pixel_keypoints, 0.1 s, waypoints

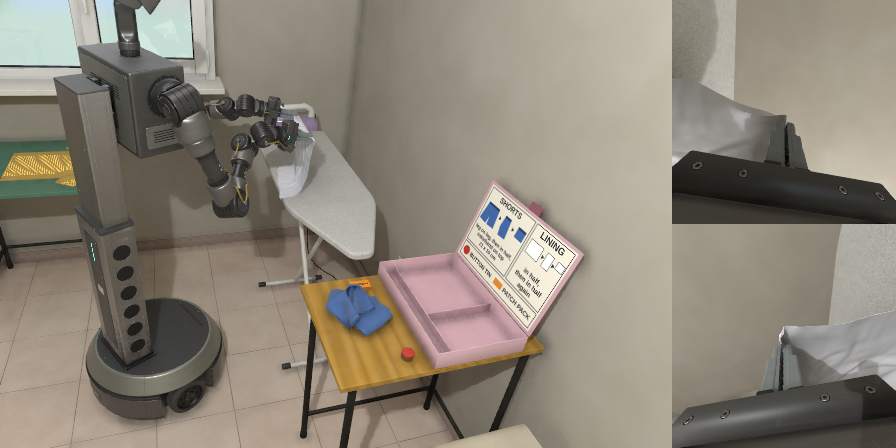R -106 -340 1894, 77 -8 63, -24 88 41, 2. L -177 -464 2080, 93 11 34, 27 -84 -47, 2. Base. Camera 1049, 9 -84 -53

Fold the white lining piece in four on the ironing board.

R449374506475371507473375505 L432335506460340507459343504 B500500500
